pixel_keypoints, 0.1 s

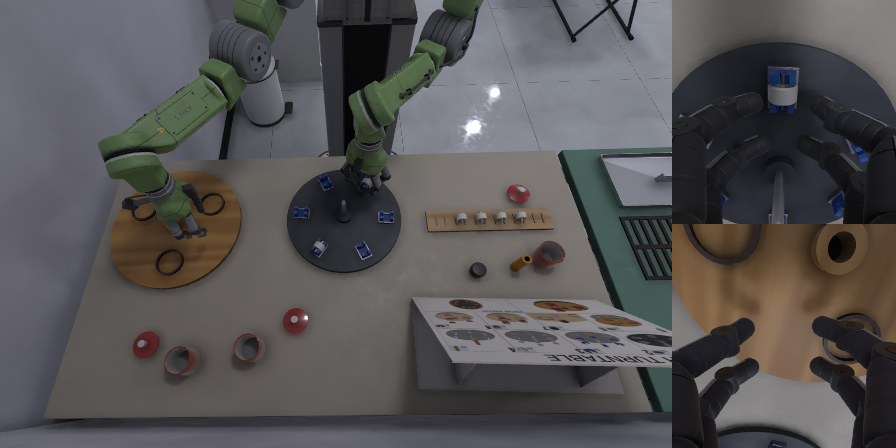R -341 -6 779, 3 43 90, -28 -86 42, 43, tips 18 -30 147, 18 30 147, -18 29 146, -18 -30 146. L 72 -109 839, 2 44 90, 83 49 -25, 34, tips 18 25 146, 18 -24 146, -18 -18 145, -18 18 145. Base. Camera 774, -3 -43 -90

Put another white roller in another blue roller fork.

R333457500359514498357476502i500500500r500500500 L542389477548442479527427481t500500500i500499500m500494502r500506502 B500500500
